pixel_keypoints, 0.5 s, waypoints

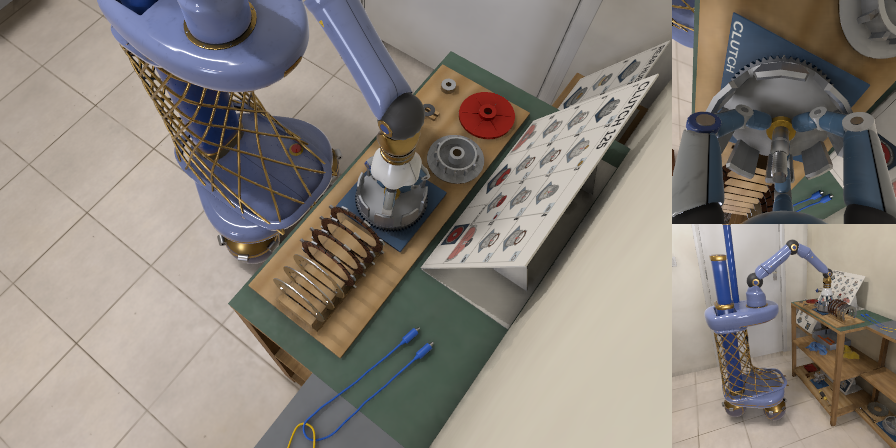R 113 -60 1091, 5 43 90, 71 62 -33, 28, tips 0 -24 132, 16 9 131, -21 10 132. Base. Camera 1838, -5 -41 -91

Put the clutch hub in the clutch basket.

R561378444547418452569445448t500497500i505503500m498502500 B500500500
